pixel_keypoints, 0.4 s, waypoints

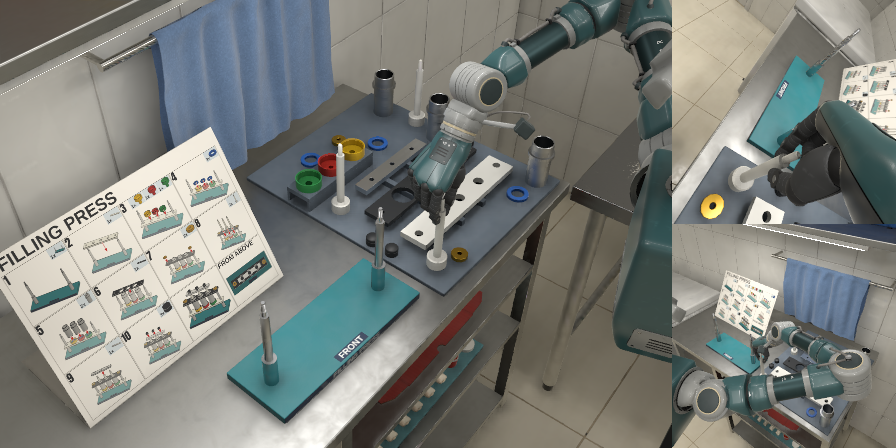R 175 -17 1318, 2 73 68, -65 53 -55, 3, tips 15 33 124, 16 58 126, 7 45 63, -10 43 56, -22 42 51. Base. Camera 1036, -1 -73 -68

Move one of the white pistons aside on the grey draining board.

R605404503603482501597491503t502511497i501489496m500500501r500500500l501499501 B500500500
